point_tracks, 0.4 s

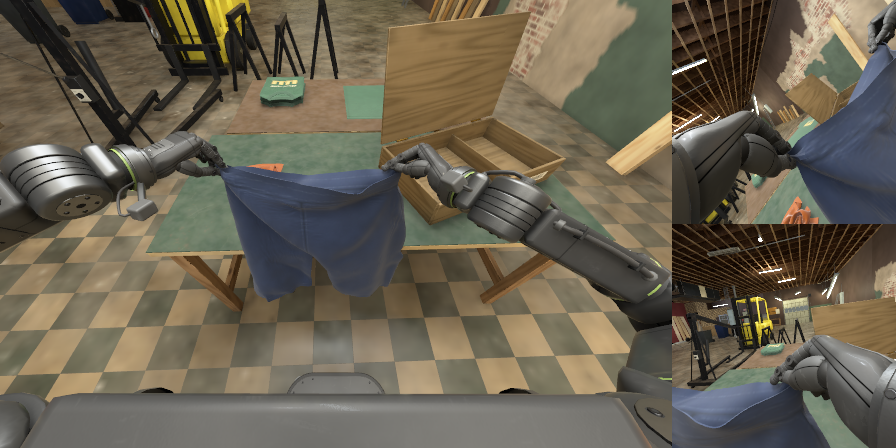R 101 -105 430, -77 5 64, 20 -93 31, 0, tips 14 48 101, 20 38 104, 4 32 101, -8 36 47, -18 35 43. L -224 -107 430, 30 13 94, -43 90 1, 0, tips 12 -33 105, 18 -43 106, 3 -42 107, -10 -38 102, -23 -39 92. Base. Head 0 52. Camera 683, 0 -62 -79
0: (457.5, 152.6, 0.353)
1: (387.0, 172.6, 0.427)
2: (388.3, 163.8, 0.433)
3: (0.014, 0.048, 0.101)
4: (0.020, 0.038, 0.104)
5: (0.004, 0.032, 0.101)
6: (-0.008, 0.036, 0.047)
7: (-0.018, 0.035, 0.043)
10: (151.2, 135.8, 0.317)
11: (216.3, 171.9, 0.430)
12: (220.8, 162.4, 0.430)
13: (0.012, -0.033, 0.105)
14: (0.018, -0.043, 0.106)
15: (0.003, -0.042, 0.107)
16: (-0.010, -0.038, 0.102)
17: (-0.023, -0.039, 0.092)
base: (0.000, 0.000, 0.000)
head: (0.001, 0.906)

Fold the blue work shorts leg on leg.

0: (441.0, 178.2, 0.395)
1: (382.1, 195.9, 0.475)
2: (383.1, 187.5, 0.481)
3: (0.021, 0.082, 0.072)
4: (0.012, 0.018, 0.092)
5: (0.002, 0.019, 0.090)
7: (-0.018, 0.034, 0.043)
10: (179.0, 167.2, 0.365)
11: (228.3, 194.9, 0.478)
12: (232.5, 186.5, 0.479)
13: (0.021, -0.079, 0.070)
14: (0.015, -0.016, 0.090)
15: (0.005, -0.025, 0.096)
17: (-0.023, -0.040, 0.092)
